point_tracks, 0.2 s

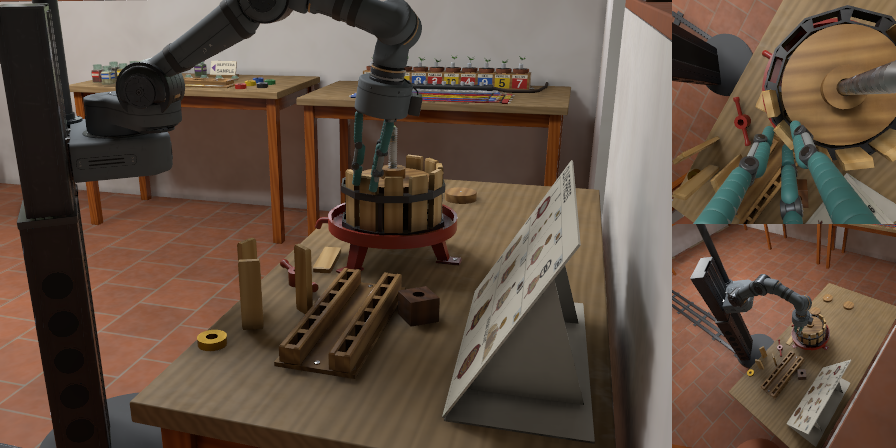R 63 -85 1376, -15 90 42, 55 -28 79, 28. Base. Camera 556, -2 -95 -32
0: (378.0, 120.0, 1.326)
1: (360.9, 182.0, 1.357)
2: (373.6, 176.2, 1.395)
base: (0.000, 0.000, 0.000)

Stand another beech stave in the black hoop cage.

0: (377.9, 119.4, 1.326)
1: (360.1, 181.8, 1.354)
2: (374.3, 175.4, 1.397)
